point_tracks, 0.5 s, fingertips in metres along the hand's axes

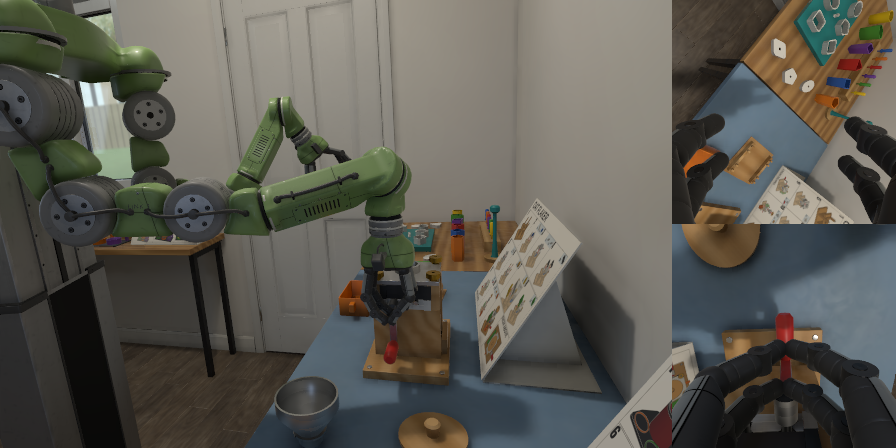R 99 162 756, 8 97 21, -96 2 28, 0, tips 18 -5 146, 18 8 146, -18 5 146, -18 -7 146. L -5 -138 1267, 58 69 43, 67 -71 22, 98, tips 19 57 147, 18 -57 147, -18 -57 147, -18 57 147. Base. Camera 466, -8 -97 -21
0: (386.3, 248.7, 0.731)
1: (395.2, 312.6, 0.753)
2: (384.2, 312.1, 0.758)
3 thumb: (0.018, -0.005, 0.146)
4 index: (0.018, 0.008, 0.146)
5 middle: (-0.018, 0.005, 0.146)
6 ring: (-0.018, -0.007, 0.146)
10: (309.4, 147.3, 1.216)
11: (346.4, 164.5, 1.280)
12: (320.4, 190.9, 1.254)
13 thumb: (0.019, 0.057, 0.147)
14 index: (0.018, -0.057, 0.147)
15 middle: (-0.018, -0.057, 0.147)
16 ring: (-0.018, 0.057, 0.147)
base: (0.000, 0.000, 0.000)

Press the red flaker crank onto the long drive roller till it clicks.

0: (384.9, 249.8, 0.724)
1: (395.4, 314.1, 0.746)
2: (381.2, 313.4, 0.753)
3 thumb: (0.018, -0.014, 0.147)
4 index: (0.018, 0.015, 0.147)
5 middle: (-0.018, 0.014, 0.146)
6 ring: (-0.018, -0.016, 0.146)
10: (309.9, 147.9, 1.220)
11: (346.8, 165.0, 1.285)
12: (320.8, 191.4, 1.258)
base: (0.000, 0.001, 0.002)
